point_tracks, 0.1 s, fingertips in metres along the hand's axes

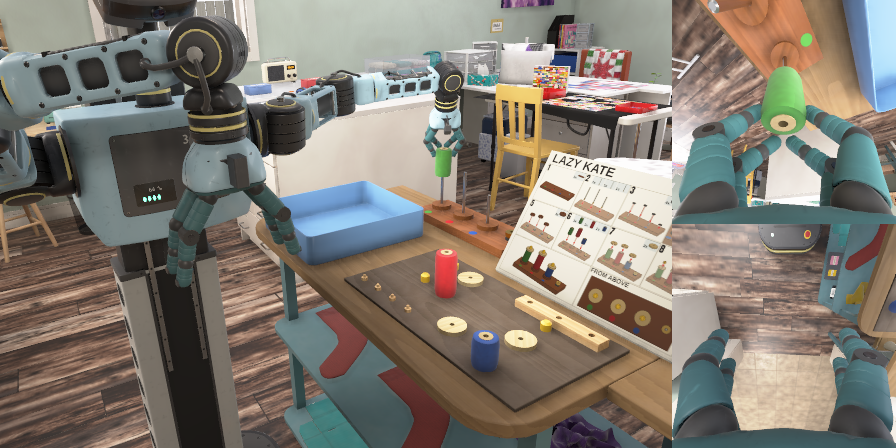R -116 33 614, 4 93 37, 85 -23 48, 112, tips 19 -66 131, 19 66 131, -19 66 131, -19 -66 131. L 306 -214 1528, 8 74 67, -99 0 12, 37, tips 18 26 130, 19 -27 131, -19 -11 127, -19 10 126. Base. Camera 1408, -5 -93 -37
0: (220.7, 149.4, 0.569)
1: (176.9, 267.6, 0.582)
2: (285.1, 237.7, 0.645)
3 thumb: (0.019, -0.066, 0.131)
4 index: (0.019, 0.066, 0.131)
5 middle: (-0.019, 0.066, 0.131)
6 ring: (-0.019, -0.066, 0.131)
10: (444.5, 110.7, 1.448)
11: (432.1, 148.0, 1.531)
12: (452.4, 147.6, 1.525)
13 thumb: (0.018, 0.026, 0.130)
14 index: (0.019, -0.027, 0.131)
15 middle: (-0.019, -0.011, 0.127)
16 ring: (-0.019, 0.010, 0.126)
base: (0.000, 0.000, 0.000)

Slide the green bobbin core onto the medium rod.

0: (220.7, 149.3, 0.569)
1: (177.0, 267.5, 0.582)
2: (285.2, 237.6, 0.645)
10: (444.1, 126.1, 1.463)
11: (434.5, 162.2, 1.546)
12: (449.3, 161.9, 1.541)
13 thumb: (0.018, 0.014, 0.128)
14 index: (0.019, -0.009, 0.126)
15 middle: (-0.019, -0.010, 0.126)
